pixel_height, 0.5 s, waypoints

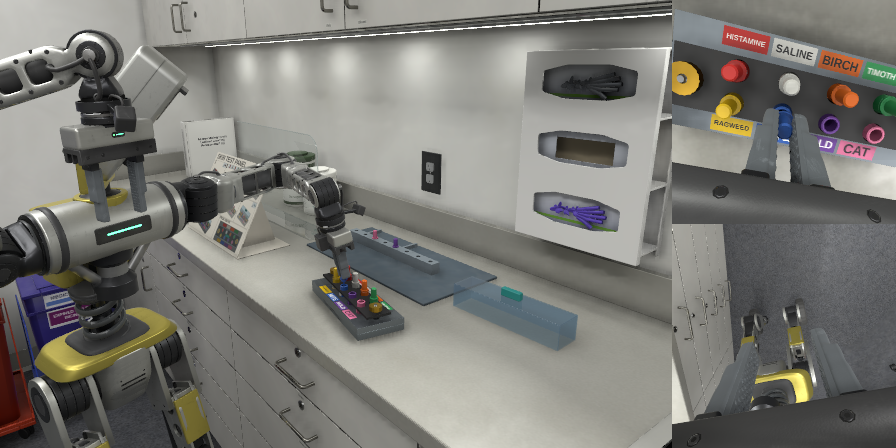R -314 204 740, 0 100 0, -63 0 -77, 47. L -1 516 1215, 18 98 7, 38 0 -92, 11. Base. Camera 610, -1 31 95, 100 4 0

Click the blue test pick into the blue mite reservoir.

L343280069500500500489 B500500500
